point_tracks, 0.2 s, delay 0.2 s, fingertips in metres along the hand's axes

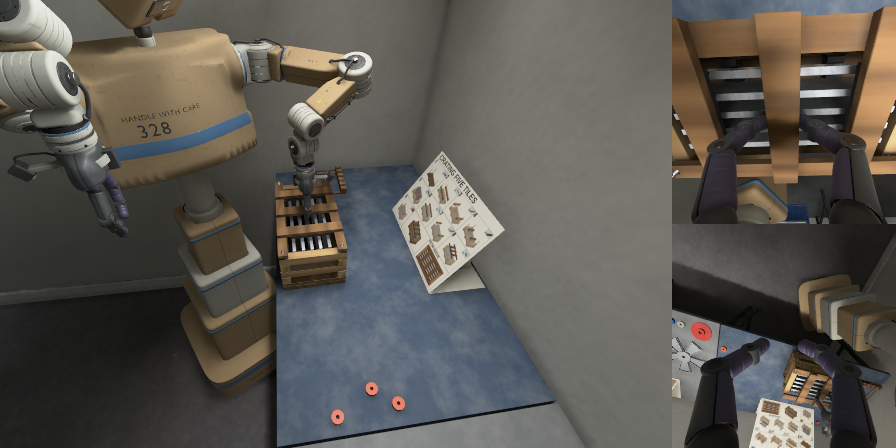R -380 -6 546, -2 74 68, -42 -62 66, 33, tips 0 -25 146, 0 24 146. L -94 -47 1009, -2 74 67, 17 67 -72, 29, tips 0 22 145, 0 -24 146. Base. Camera 821, 2 -74 -68
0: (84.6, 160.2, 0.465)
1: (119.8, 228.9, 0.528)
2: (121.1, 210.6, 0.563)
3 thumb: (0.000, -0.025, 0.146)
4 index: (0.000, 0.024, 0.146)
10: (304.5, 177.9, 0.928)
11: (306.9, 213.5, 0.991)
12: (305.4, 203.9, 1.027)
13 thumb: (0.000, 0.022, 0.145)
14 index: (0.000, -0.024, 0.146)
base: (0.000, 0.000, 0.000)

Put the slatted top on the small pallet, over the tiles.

0: (84.5, 160.2, 0.465)
1: (119.8, 228.9, 0.528)
2: (121.1, 210.7, 0.563)
3 thumb: (0.000, -0.026, 0.146)
10: (304.7, 180.4, 0.934)
11: (306.9, 214.1, 1.002)
12: (305.8, 207.3, 1.027)
13 thumb: (0.000, 0.015, 0.143)
14 index: (0.000, -0.013, 0.143)
